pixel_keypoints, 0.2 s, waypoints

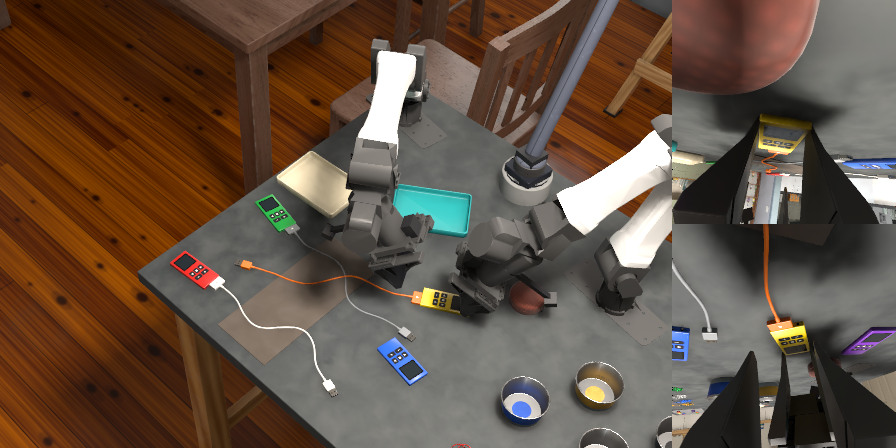R 112 87 1695, 54 67 51, 28 -71 64, 48. L 237 142 1709, -59 40 70, -26 72 -64, 39. Camera 1392, 2 -66 -75

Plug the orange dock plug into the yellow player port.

R491461524515556518533514519 L678568494626629491634582497
